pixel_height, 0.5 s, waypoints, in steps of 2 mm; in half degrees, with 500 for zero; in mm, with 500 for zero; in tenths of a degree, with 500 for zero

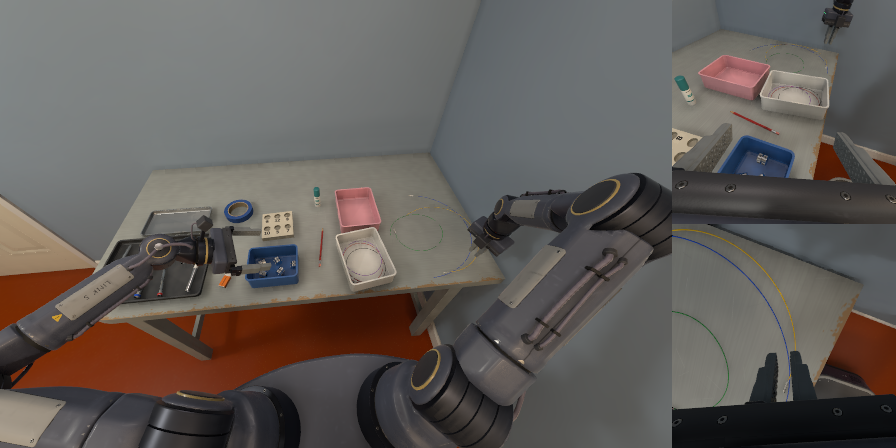R 461 681 453, 3 99 11, 52 8 -85, 13. L -203 554 375, 82 46 35, 39 1 -92, 110. Base. Camera 1592, 0 77 64, 100 0 0

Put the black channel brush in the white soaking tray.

R476257431487490503500 L260248519 B500500500
